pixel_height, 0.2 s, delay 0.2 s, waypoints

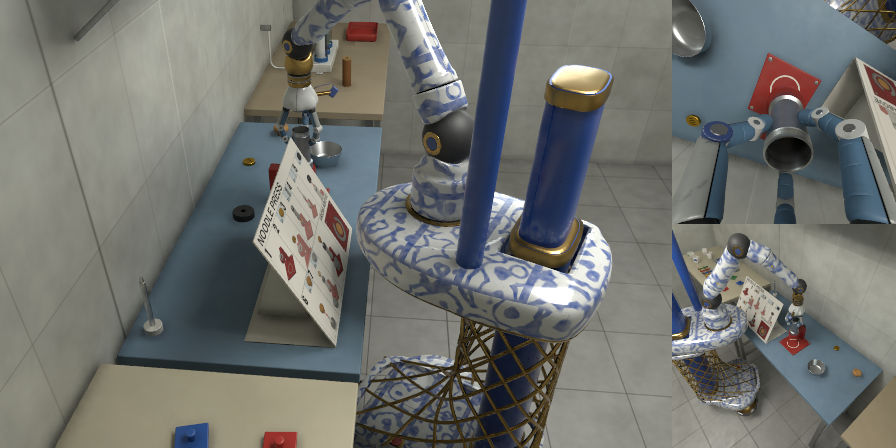R -94 727 1427, 1 100 0, -18 0 -98, 40, tips 0 -23 146, 26 11 146, -28 19 146. Base. Camera 928, 0 58 82, 100 1 0

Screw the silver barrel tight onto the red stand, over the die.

R300136203500560500486t500519491i470490485m524481488 B500500500
